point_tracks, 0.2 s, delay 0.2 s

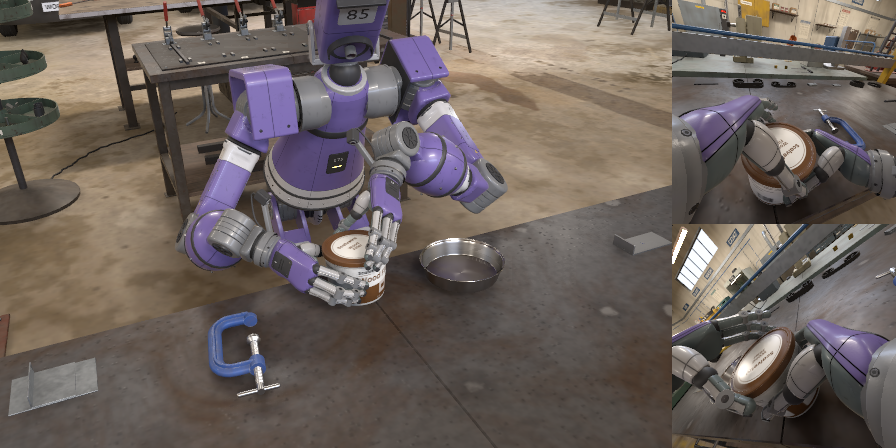R 26 80 1061, 92 13 37, 27 48 -83, 96, tips 15 -12 123, 21 103 125, 4 101 125, -12 99 122. L 25 37 1045, -56 82 9, -34 -32 88, 96, tips 16 13 122, 24 -130 110, 4 -113 124, -13 -109 120. Camera 613, -5 -88 -47
0: (284.7, 261.1, 1.017)
1: (340.8, 251.2, 1.109)
2: (360.0, 287.4, 1.013)
3: (0.015, -0.012, 0.123)
4: (0.021, 0.103, 0.125)
5: (0.004, 0.101, 0.125)
6: (-0.012, 0.099, 0.122)
10: (389.3, 186.7, 1.035)
11: (338.1, 233.0, 1.096)
12: (362.5, 257.0, 0.994)
13: (0.016, 0.013, 0.122)
14: (0.024, -0.130, 0.110)
15: (0.004, -0.113, 0.124)
16: (-0.013, -0.109, 0.120)

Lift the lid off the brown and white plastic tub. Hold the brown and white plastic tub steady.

0: (285.4, 261.3, 1.016)
1: (342.4, 253.1, 1.103)
2: (359.5, 285.6, 1.017)
3: (0.016, 0.030, 0.125)
4: (0.020, 0.083, 0.129)
5: (0.004, 0.088, 0.126)
6: (-0.012, 0.093, 0.123)
10: (388.3, 181.1, 1.032)
11: (336.6, 227.4, 1.093)
12: (360.9, 251.2, 0.991)
13: (0.016, -0.001, 0.124)
15: (0.005, -0.098, 0.127)
16: (-0.011, -0.096, 0.124)
